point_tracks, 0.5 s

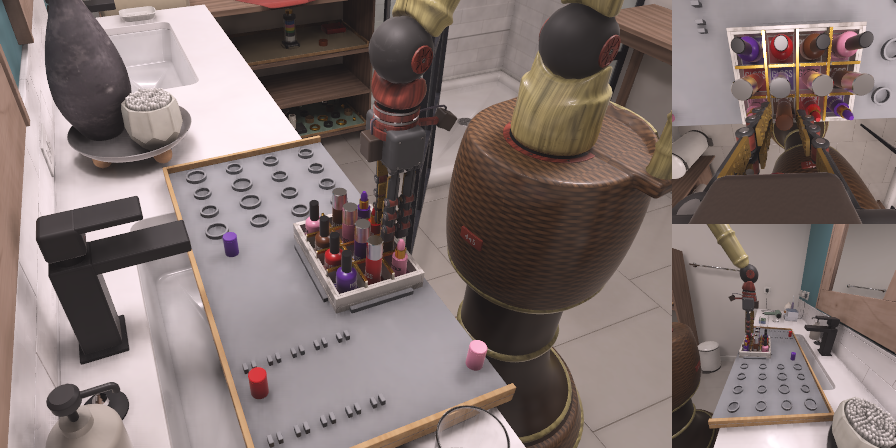R 83 -7 871, 0 78 63, -39 -58 72, 34. Base. Camera 648, 0 -78 -63
0: (391.9, 154.6, 0.795)
1: (394.7, 228.7, 0.852)
2: (379.4, 209.3, 0.890)
base: (0.000, 0.000, 0.000)

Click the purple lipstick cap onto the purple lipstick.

0: (391.4, 143.7, 0.784)
1: (394.3, 219.6, 0.840)
2: (378.8, 200.3, 0.879)
